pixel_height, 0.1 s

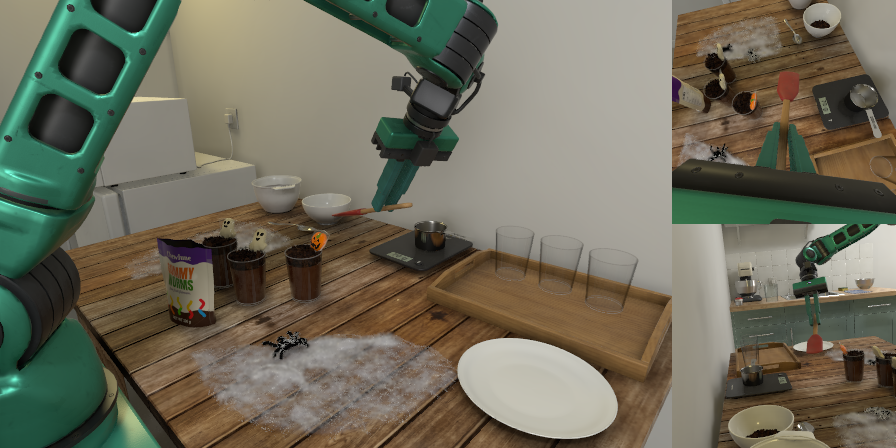R 82 228 760, -31 86 40, 91 14 39, 16. Camera 427, -1 33 94, 100 3 0

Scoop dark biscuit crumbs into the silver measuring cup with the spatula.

R370190209493508498484
